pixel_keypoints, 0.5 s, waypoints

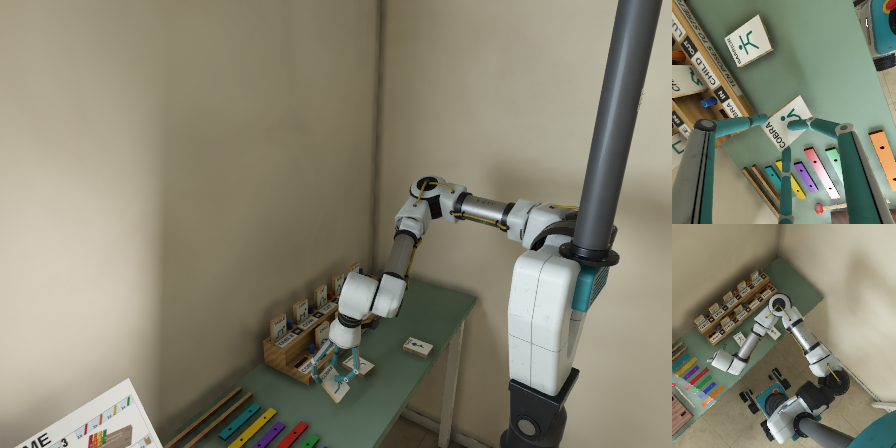R -10 400 1093, -20 84 50, -8 50 -86, 43, tips 0 -34 199, 11 6 195, -29 22 200. Base. Camera 847, 0 -94 -35

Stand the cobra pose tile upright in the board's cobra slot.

R503669540481683542478706562t500514498i501501500m514479495 B500500500
